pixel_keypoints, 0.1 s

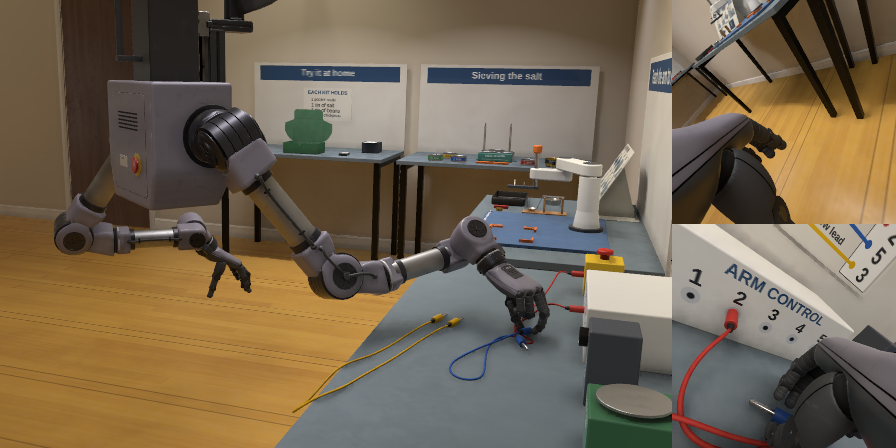R 403 213 1498, 15 98 9, 69 -3 -72, 23, tips 15 28 124, 22 66 125, 5 66 125, -11 40 66, -27 37 59. L -310 194 2080, -2 98 20, -83 10 -54, 96, tips 15 12 123, 26 -105 124, 5 -106 125, -16 -106 122, -40 -102 103. Base. Camera 1301, 2 -98 -20

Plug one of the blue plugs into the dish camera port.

R688571489681651495696656499t500500500i500500500r500500500l500500500 L393538500 B500500500
